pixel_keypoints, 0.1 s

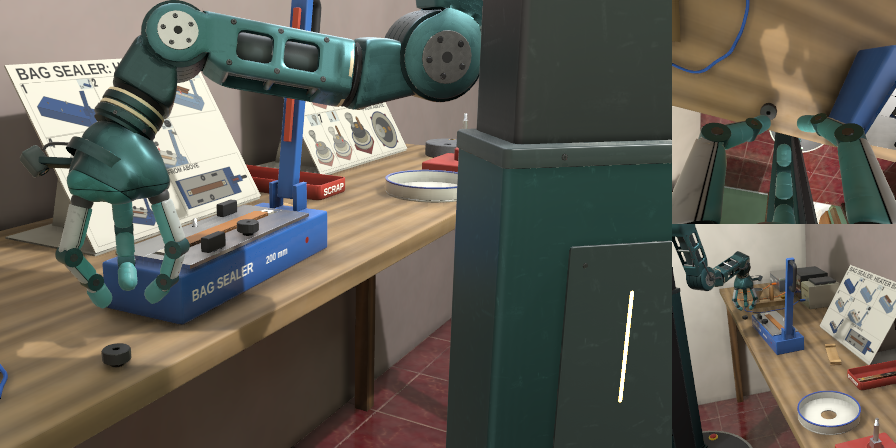R -206 60 747, 0 96 27, 70 -19 69, 37, tips 0 -27 153, 23 13 152, -23 13 153. Base. Camera 326, 0 -97 -26

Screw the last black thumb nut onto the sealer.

R270453481256646480301622481t500500500i499499500m500500500
